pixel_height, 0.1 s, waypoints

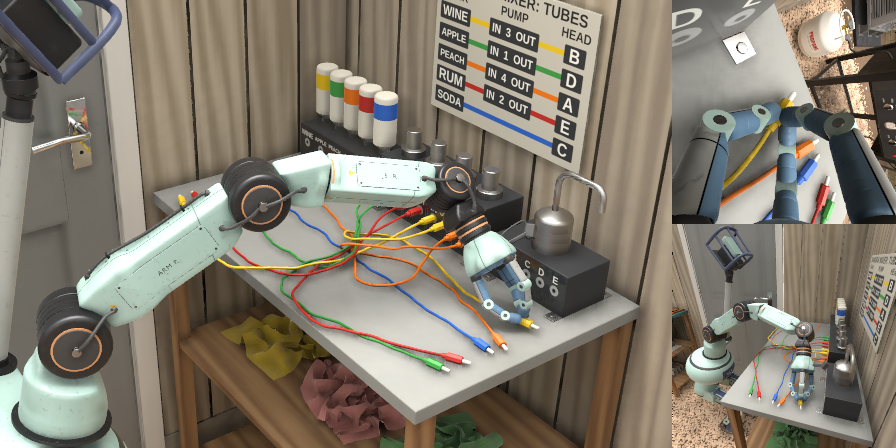R 332 945 1425, 49 69 -53, -40 -37 -84, 3, tips 0 -12 145, 4 2 142, -8 9 146. Base. Camera 975, 1 48 88, 100 -1 0

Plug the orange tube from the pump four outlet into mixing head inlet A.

R521316022501499500497t500505497i500500500m506493496 B500500500
